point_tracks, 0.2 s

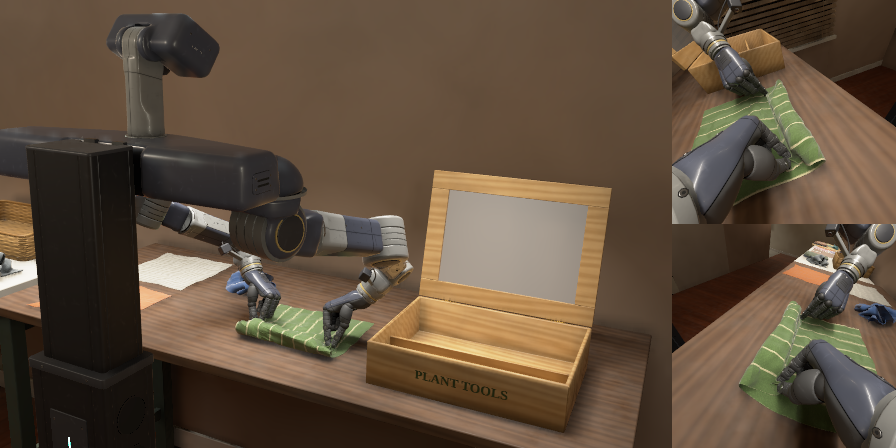R -10 285 1676, -21 97 -12, -89 -14 44, 0, tips 11 43 124, 16 55 126, 6 45 63, -10 43 56, -22 42 51. L -203 255 1771, -20 97 -12, -89 -13 44, 0, tips 11 -43 124, 16 -55 126, 6 -45 63, -10 -43 56, -22 -42 51. Base. Camera 1538, 2 -97 -25
0: (341.4, 292.4, 1.691)
1: (334.5, 342.3, 1.671)
2: (327.2, 340.5, 1.680)
3: (0.011, 0.043, 0.124)
4: (0.016, 0.055, 0.126)
5: (0.006, 0.045, 0.063)
6: (-0.010, 0.043, 0.056)
7: (-0.022, 0.042, 0.051)
10: (265.2, 277.2, 1.786)
11: (251.8, 322.7, 1.776)
12: (258.4, 324.2, 1.767)
13: (0.011, -0.043, 0.124)
14: (0.016, -0.055, 0.126)
15: (0.006, -0.045, 0.063)
16: (-0.010, -0.043, 0.056)
17: (-0.022, -0.042, 0.051)
base: (0.000, 0.000, 0.000)

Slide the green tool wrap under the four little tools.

0: (341.7, 293.4, 1.690)
1: (335.1, 343.3, 1.671)
2: (327.7, 341.6, 1.680)
3: (0.017, 0.061, 0.118)
4: (0.020, 0.033, 0.118)
5: (0.006, 0.044, 0.063)
6: (-0.011, 0.043, 0.056)
7: (-0.021, 0.041, 0.052)
10: (264.9, 277.6, 1.787)
11: (251.3, 323.1, 1.777)
12: (257.9, 324.7, 1.769)
13: (0.017, -0.061, 0.117)
14: (0.020, -0.034, 0.118)
15: (0.006, -0.044, 0.063)
16: (-0.010, -0.044, 0.056)
17: (-0.021, -0.041, 0.051)
